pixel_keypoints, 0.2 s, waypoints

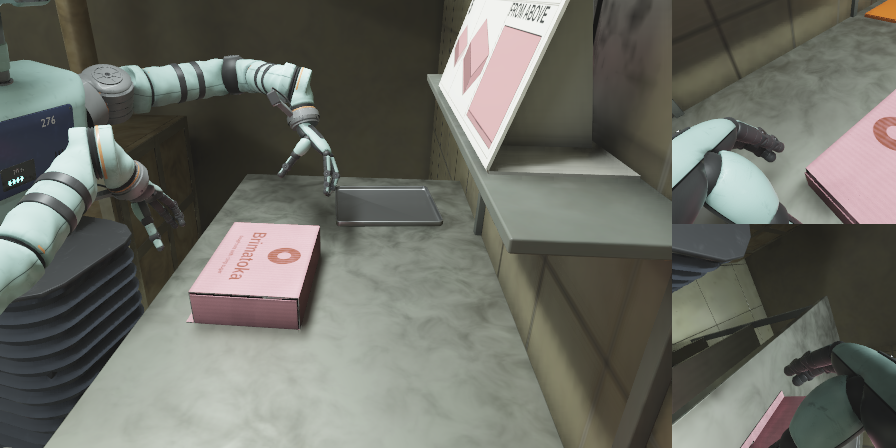R -294 17 861, 37 86 36, -1 -38 92, 81, tips 12 -10 103, 18 89 104, 3 90 105. L -61 -83 967, -36 93 2, -91 -35 20, 81, tips 13 10 103, 18 -89 104, 4 -89 105. Base. Camera 1327, 0 -90 -43

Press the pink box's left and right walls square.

R299424488322536490344499489t500503501i500497501m500498500 L488351502445425500490449501t500496501i500503501m500501500 B500500500
